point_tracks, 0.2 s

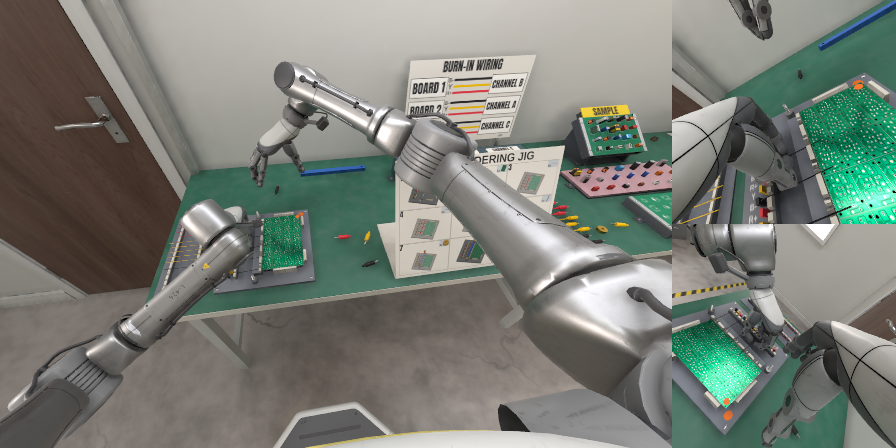R -152 -134 716, 0 67 74, -92 30 -27, 104, tips 9 -10 133, 25 112 135, 7 113 135, -11 113 131. L -248 38 742, 9 61 79, 27 74 -61, 0, tips 18 -39 122, 19 -61 124, 6 -47 80, -11 -44 71. Base. Camera 597, 0 -66 -75
0: (272.2, 134.3, 0.627)
1: (301.4, 169.0, 0.732)
2: (257.7, 180.1, 0.700)
3: (0.009, -0.010, 0.133)
4: (0.025, 0.112, 0.135)
5: (0.007, 0.113, 0.135)
6: (-0.011, 0.113, 0.131)
10: (231.2, 208.9, 0.648)
11: (248.4, 239.2, 0.736)
12: (248.0, 233.7, 0.748)
13: (0.018, -0.039, 0.122)
14: (0.019, -0.061, 0.124)
15: (0.006, -0.047, 0.080)
16: (-0.011, -0.044, 0.071)
base: (0.000, 0.000, 0.000)

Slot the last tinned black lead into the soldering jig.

0: (272.3, 134.3, 0.627)
1: (301.4, 169.0, 0.733)
2: (257.7, 180.1, 0.700)
10: (227.9, 206.0, 0.637)
11: (245.8, 237.0, 0.726)
12: (245.4, 231.6, 0.738)
13: (0.018, -0.040, 0.122)
